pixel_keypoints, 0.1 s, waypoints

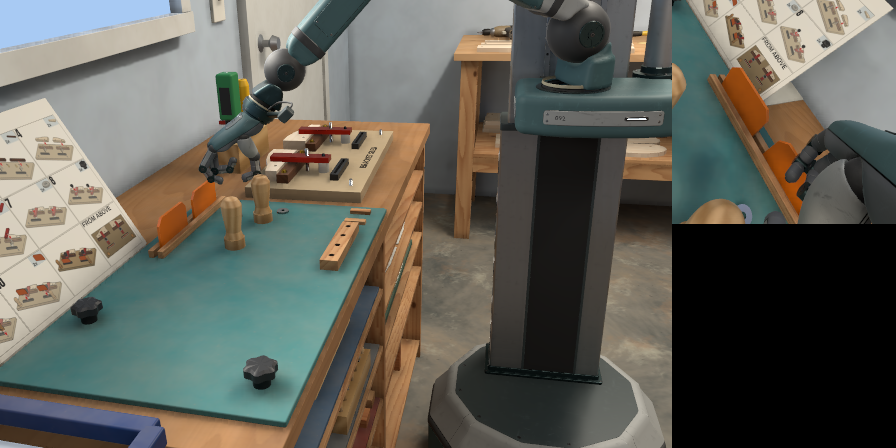R -197 -76 1242, 3 92 39, -99 9 -12, 20, tips 17 22 106, 17 71 108, 6 43 74. Base. Camera 1284, -3 -92 -39

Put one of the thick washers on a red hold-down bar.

R390351497405441497387444498t500500500i500500500m500500499 B500500500
